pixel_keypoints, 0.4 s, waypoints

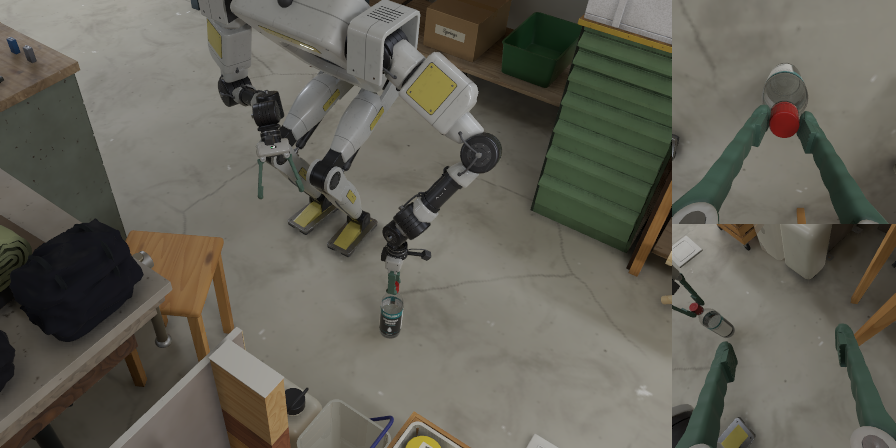R -173 -101 2094, 18 98 4, -97 18 -18, 115. L 186 196 2155, 0 71 70, -31 67 -68, 33. Camera 1923, 0 -71 -70

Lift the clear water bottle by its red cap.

R439396500466447498424458498 L551529479547571485551564475
